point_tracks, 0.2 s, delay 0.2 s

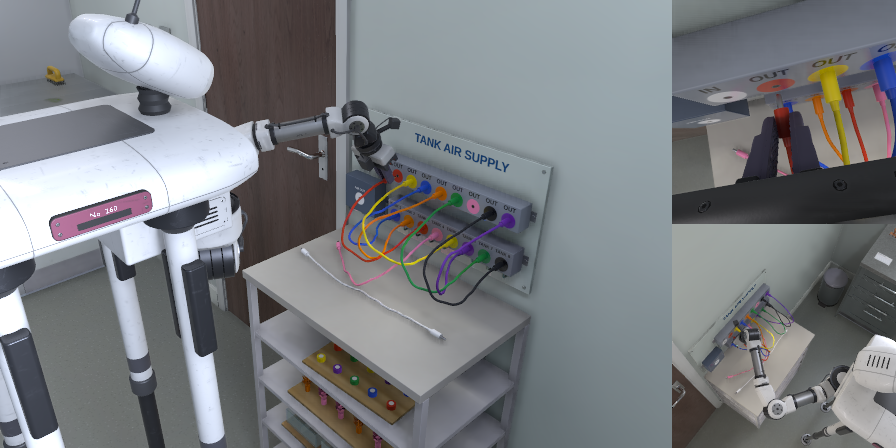R 135 -124 1619, 39 59 71, 66 35 -66, 13. Base. Camera 924, 0 -88 -47
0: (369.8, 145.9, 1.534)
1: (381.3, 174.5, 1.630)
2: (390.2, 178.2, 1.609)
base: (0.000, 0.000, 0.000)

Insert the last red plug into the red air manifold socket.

0: (374.3, 144.9, 1.544)
1: (387.4, 173.6, 1.636)
2: (392.8, 175.9, 1.623)
